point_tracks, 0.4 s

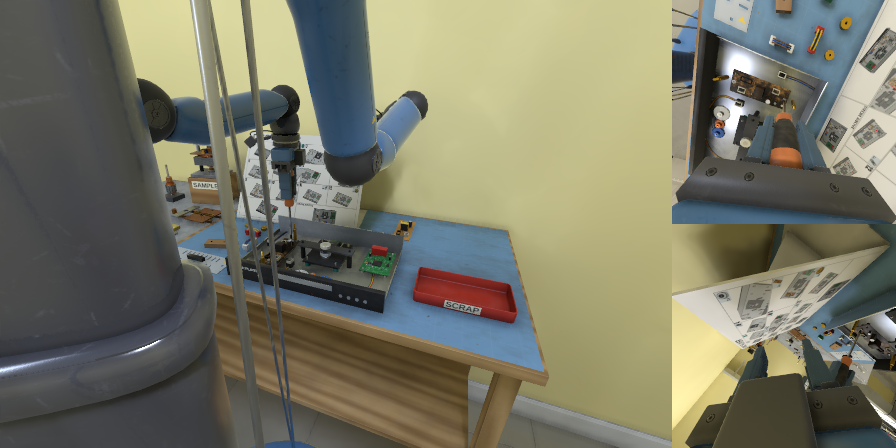R 34 -207 892, -68 35 64, 11 92 -39, 50. L -125 -84 813, -1 91 42, 17 -41 89, 30. Base. Camera 436, 1 -90 -43
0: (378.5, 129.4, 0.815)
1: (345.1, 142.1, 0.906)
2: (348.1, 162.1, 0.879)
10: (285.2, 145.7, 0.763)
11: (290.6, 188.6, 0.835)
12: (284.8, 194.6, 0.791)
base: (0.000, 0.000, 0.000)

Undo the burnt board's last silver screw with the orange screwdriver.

0: (378.5, 129.4, 0.816)
1: (345.1, 142.1, 0.906)
2: (348.1, 162.1, 0.879)
10: (284.9, 147.0, 0.764)
11: (285.3, 191.6, 0.822)
12: (289.6, 193.6, 0.809)
